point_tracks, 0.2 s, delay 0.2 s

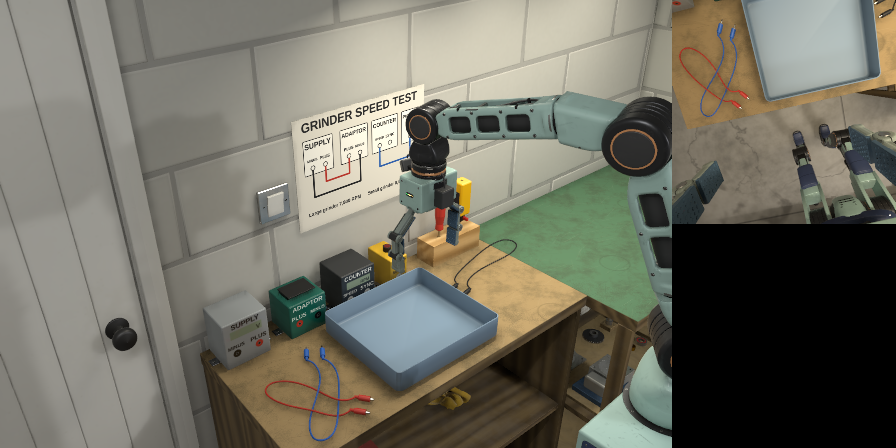R 178 64 1275, 4 87 49, 78 -33 53, 138. Base. Camera 1045, -5 -87 -49
0: (426.7, 201.4, 1.217)
1: (395.9, 270.4, 1.233)
2: (452.4, 241.4, 1.317)
base: (0.000, 0.000, 0.000)

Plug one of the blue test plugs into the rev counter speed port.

0: (425.6, 201.9, 1.217)
1: (394.9, 270.9, 1.234)
2: (451.5, 241.8, 1.317)
base: (0.038, 0.045, -0.020)
